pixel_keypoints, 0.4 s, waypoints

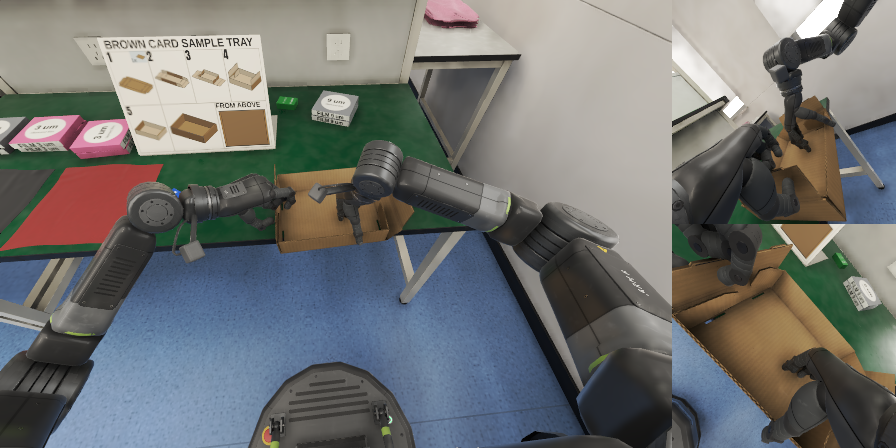R 34 6 604, 8 77 63, -34 -57 75, 87, tips 14 -3 125, 21 96 127, 4 101 124, -12 99 122, -28 99 105. L -116 -20 536, 40 32 86, -77 63 13, 19, tips 17 -23 107, 17 -71 108, 6 -44 74, -10 -40 66, -22 -39 60. Base. Head -6 46. Camera 528, 2 -58 -82

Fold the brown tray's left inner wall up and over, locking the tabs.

R510444521522527515506492509t501505501i500501500m500502502r500500500l500501500 L412447507444492506457475506t500500499i500500500m500500500l500500500 B500500500 E499500
